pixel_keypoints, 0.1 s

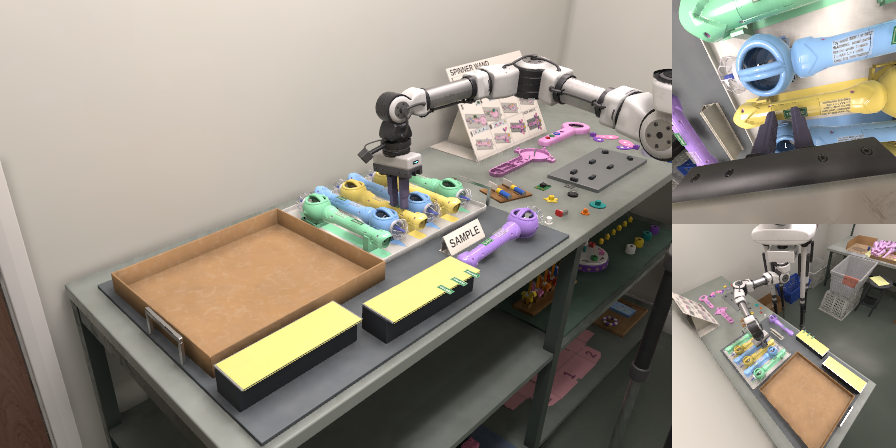R 149 -52 1372, 9 92 38, -68 -22 70, 20. Base. Camera 663, 0 -89 -46

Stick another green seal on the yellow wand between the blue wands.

R560395499568469501557465497 B500500500
